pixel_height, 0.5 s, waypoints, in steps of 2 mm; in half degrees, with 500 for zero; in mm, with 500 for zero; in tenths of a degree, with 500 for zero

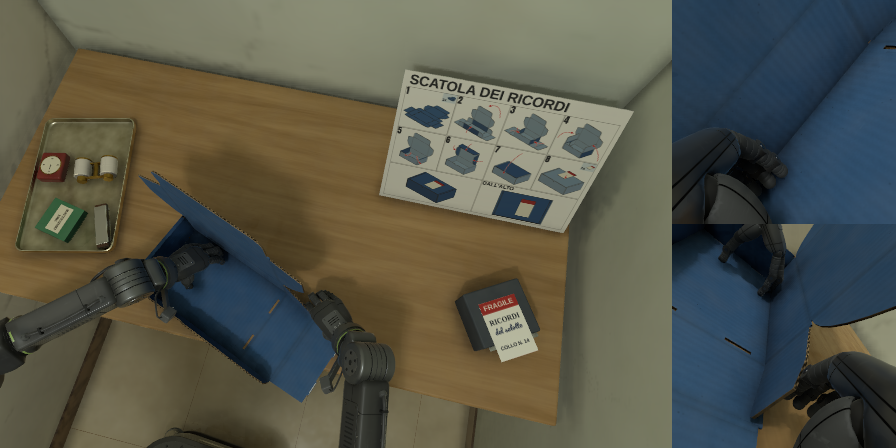R -36 953 128, -8 99 12, -58 -14 80, 75, tips 12 -5 105, 18 83 105, 4 83 105, -11 83 102, -23 83 88. L -293 975 234, 1 100 2, -73 2 -69, 70, tips 12 2 104, 18 -81 105, 4 -81 105, -11 -81 102, -23 -82 89. Base. Camera 1769, -1 94 33, 100 1 0

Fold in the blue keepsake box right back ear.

R288336406501511502499i500500500m500500500r500500500l500500500 L205273394500500500499t503499500i500500500m500500500r500500500l500500500 B500500500
